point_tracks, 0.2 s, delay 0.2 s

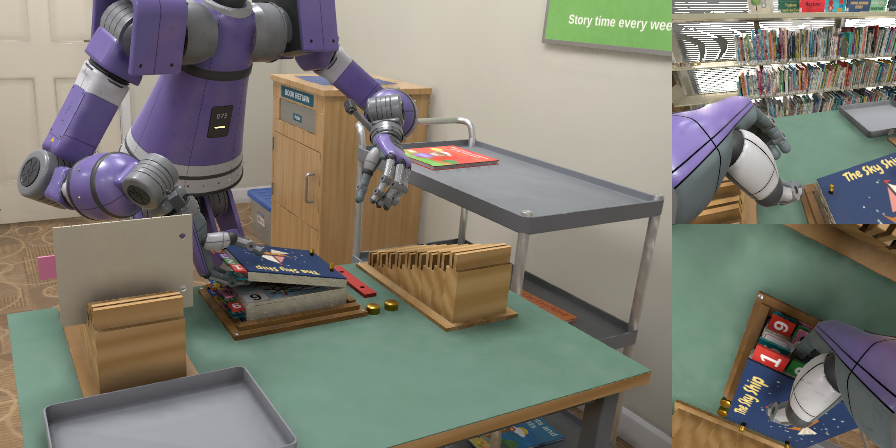R -142 68 1188, 93 18 34, -26 94 23, 28, tips 15 25 125, 21 68 126, 4 69 125, -13 68 122. L 61 -50 1274, -43 89 -16, -52 -10 85, 36, tips 15 -21 125, 21 -72 125, 4 -73 125, -12 -73 122. Base. Camera 538, 4 -95 -31
0: (183.2, 250.8, 1.148)
1: (256.0, 249.2, 1.182)
2: (249.4, 275.1, 1.193)
3: (0.015, 0.025, 0.125)
4: (0.021, 0.068, 0.126)
5: (0.004, 0.069, 0.125)
6: (-0.013, 0.068, 0.122)
10: (395.0, 139.4, 1.293)
11: (359.6, 194.8, 1.298)
12: (376.8, 196.9, 1.251)
13: (0.015, -0.021, 0.125)
14: (0.021, -0.072, 0.125)
15: (0.004, -0.073, 0.125)
16: (-0.012, -0.073, 0.122)
base: (0.000, 0.000, 0.000)

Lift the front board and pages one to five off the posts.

0: (184.0, 250.9, 1.153)
1: (255.8, 247.4, 1.192)
2: (249.7, 273.0, 1.204)
5: (0.005, 0.068, 0.125)
6: (-0.012, 0.066, 0.122)
10: (395.0, 139.4, 1.294)
11: (359.6, 194.7, 1.298)
12: (376.8, 196.8, 1.251)
14: (0.021, -0.072, 0.126)
